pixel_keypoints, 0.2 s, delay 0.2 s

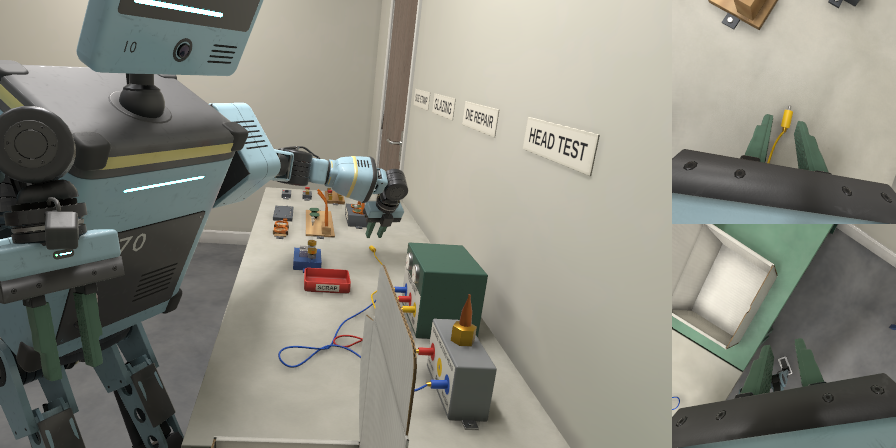R -259 133 540, 12 99 11, -67 16 -73, 28. L 121 30 1732, -24 69 69, 94 -1 34, 29. Base. Camera 1367, 8 -96 -28

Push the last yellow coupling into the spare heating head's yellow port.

R216521500 L548479506544518505530519506 B500500500
